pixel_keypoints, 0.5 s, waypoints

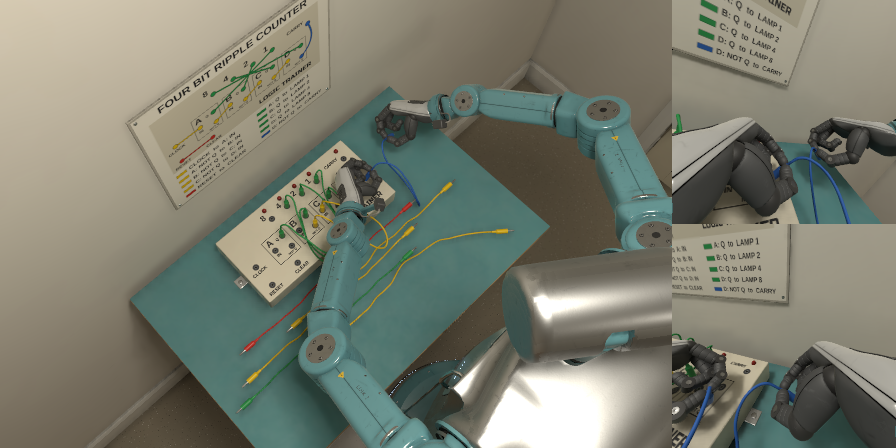R 112 -191 1490, -46 70 55, -68 -67 28, 0, tips 17 38 106, 19 53 107, 7 45 63. L 83 -121 1455, 64 -38 66, 69 67 -27, 0, tips 18 -38 106, 19 -53 107, 7 -44 63. Base. Camera 1387, 0 -38 -93

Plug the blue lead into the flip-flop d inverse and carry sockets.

R575312500t501506497i501495497m500500500 L501450506539428505531417506t501495498i501505497m500500500 B500500500
